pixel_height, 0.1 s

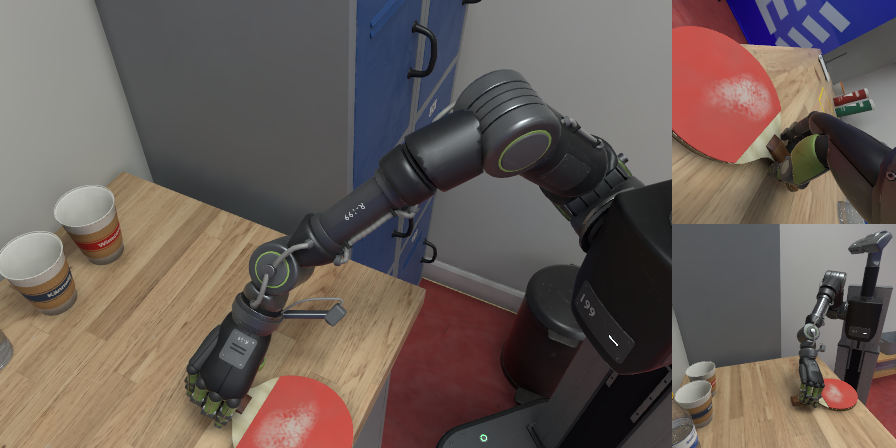R -150 738 360, -30 95 13, -39 0 -92, 34, tips 16 27 114, 25 84 113, 6 71 115, -11 70 111, -27 73 99. Camera 758, 0 74 67, 100 1 0

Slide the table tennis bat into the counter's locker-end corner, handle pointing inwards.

R227394020500500500496t500505499i500498500m500499500r500499500l499500500
